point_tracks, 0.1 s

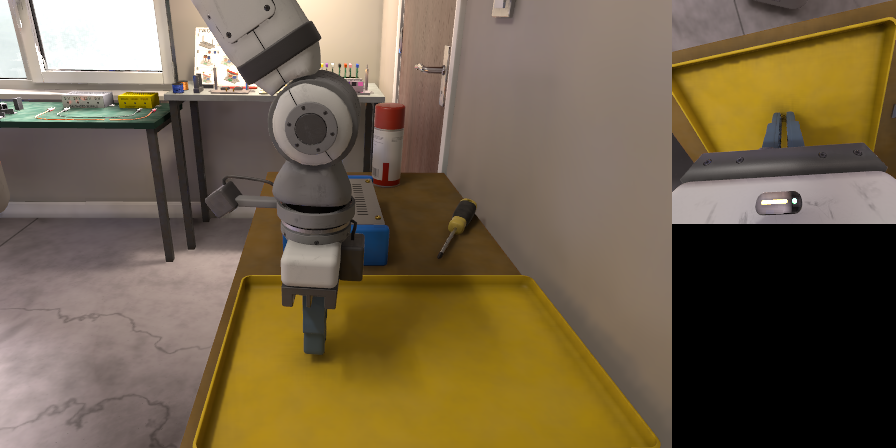R -21 115 483, -2 91 42, 7 -42 91, 7. Camera 332, 2 -91 -41
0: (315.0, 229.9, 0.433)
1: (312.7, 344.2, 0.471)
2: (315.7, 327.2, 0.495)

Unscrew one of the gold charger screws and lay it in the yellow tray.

0: (315.3, 235.4, 0.435)
1: (313.5, 346.4, 0.476)
2: (315.6, 333.7, 0.495)
